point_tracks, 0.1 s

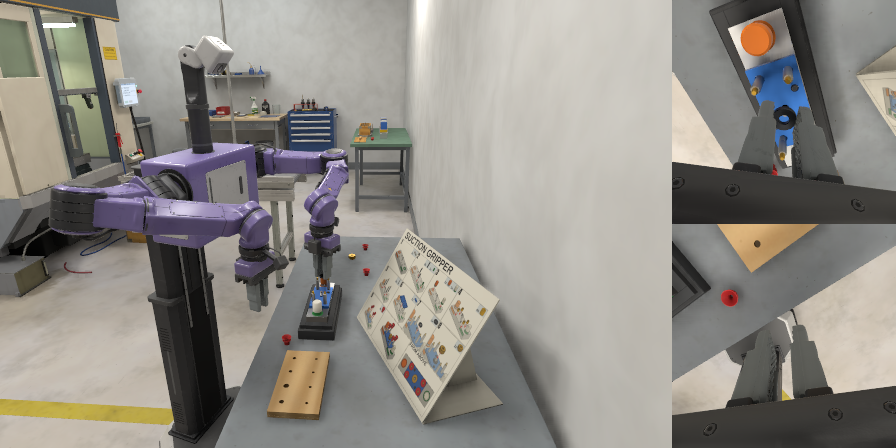R -186 191 1041, 2 94 34, -47 30 -83, 18. L -38 142 1256, 2 94 35, 82 19 -54, 20. Base. Camera 689, -2 -94 -34
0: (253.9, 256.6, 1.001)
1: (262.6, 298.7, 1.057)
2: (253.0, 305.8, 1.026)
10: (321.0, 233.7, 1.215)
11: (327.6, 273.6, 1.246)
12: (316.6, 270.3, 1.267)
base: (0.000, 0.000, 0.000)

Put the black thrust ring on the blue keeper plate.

0: (254.0, 256.3, 1.001)
1: (262.7, 298.3, 1.057)
2: (253.1, 305.5, 1.026)
10: (318.5, 243.2, 1.207)
11: (323.9, 282.9, 1.239)
12: (315.8, 280.2, 1.256)
